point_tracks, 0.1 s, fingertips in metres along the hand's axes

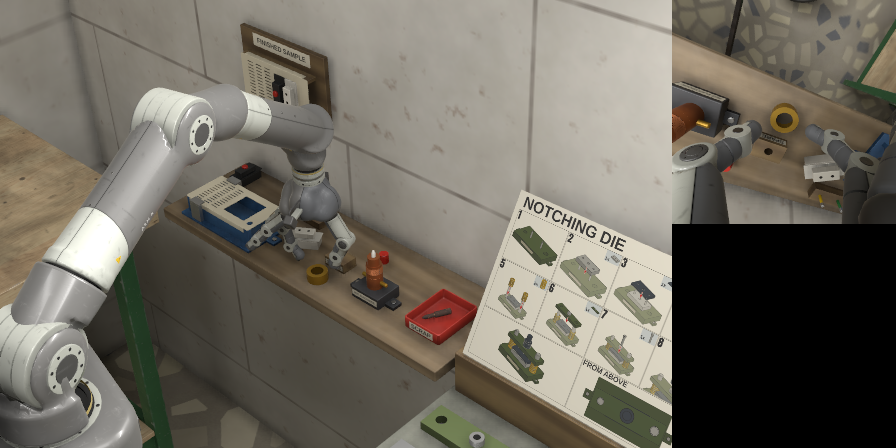R -39 59 2160, 6 81 58, -90 -21 39, 54, tips 0 -40 176, 30 124 157, 0 37 178, -30 124 157. Base. Camera 1350, -6 -81 -58
0: (310.2, 202.2, 2.091)
1: (332.1, 257.7, 2.145)
2: (298.1, 249.4, 2.174)
3 thumb: (0.000, -0.040, 0.176)
4 index: (0.030, 0.124, 0.157)
5 middle: (0.000, 0.037, 0.178)
6 ring: (-0.030, 0.124, 0.157)
base: (0.000, 0.000, 0.000)

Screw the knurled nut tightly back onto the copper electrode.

0: (309.9, 204.1, 2.093)
1: (331.9, 259.5, 2.147)
2: (297.9, 251.4, 2.176)
3 thumb: (0.000, -0.040, 0.175)
4 index: (0.030, 0.125, 0.157)
